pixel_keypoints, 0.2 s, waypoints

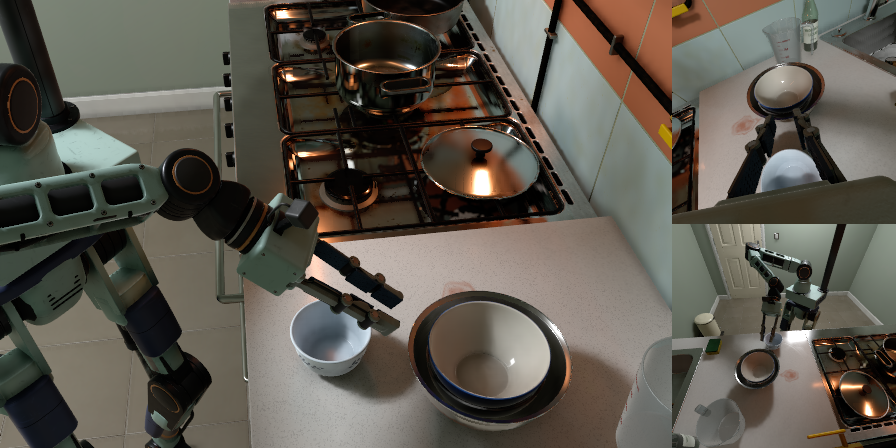R 56 102 853, 80 52 29, -17 67 -72, 32. Camera 1705, 0 -73 -68

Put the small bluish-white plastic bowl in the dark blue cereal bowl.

R426573481511617487504671491
